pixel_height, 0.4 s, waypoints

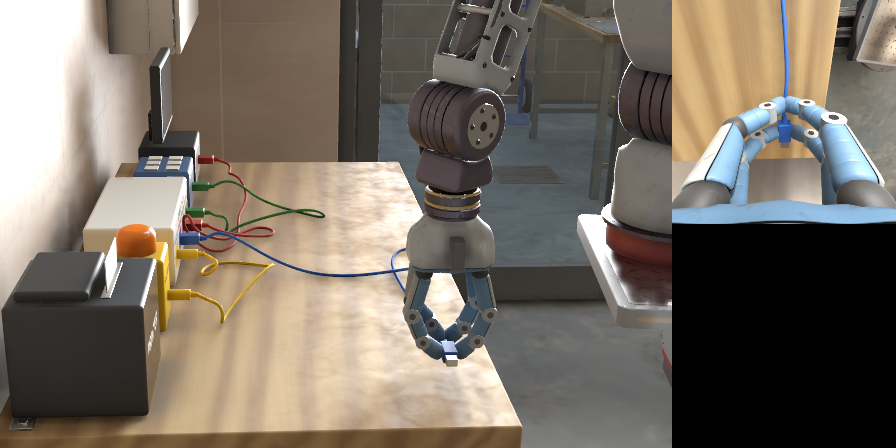R 129 491 1039, 1 100 1, 100 -1 6, 0, tips 19 -3 146, 18 6 147, -18 13 146, -18 -12 145. Base. Camera 536, 0 32 95, 100 -1 0

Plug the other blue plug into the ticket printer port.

R407319070499529500500t500536471i500451454m500453462r500547462 B500500500
